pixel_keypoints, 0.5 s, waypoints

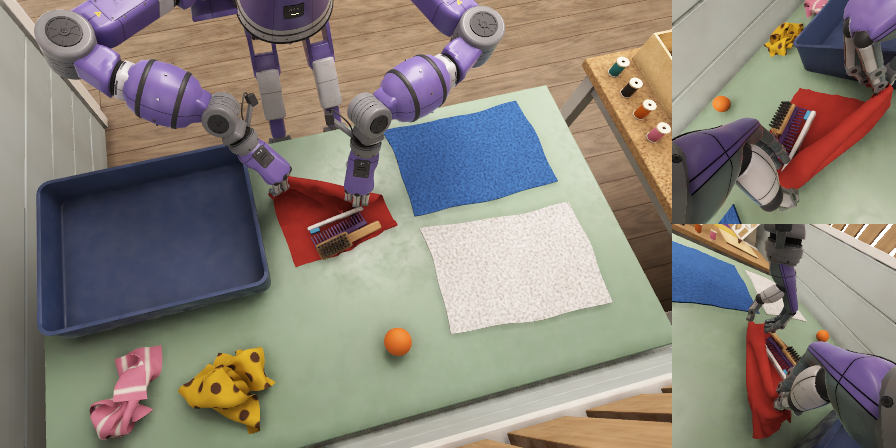R -134 -99 1052, 0 37 93, 81 54 -21, 0, tips 15 43 125, 22 51 126, 4 49 126, -13 47 121. L 43 -94 1070, 3 10 99, 13 -99 10, 35, tips 15 -22 124, 21 -72 126, 4 -73 125, -12 -72 121. Base. Camera 1040, 1 -37 -93

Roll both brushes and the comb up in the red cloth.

R437363529438400526448407526t505539480i496476488m501487493r500500500 L514417501511433499512451499t501487496i500510498m500505498r500503500 B500500500
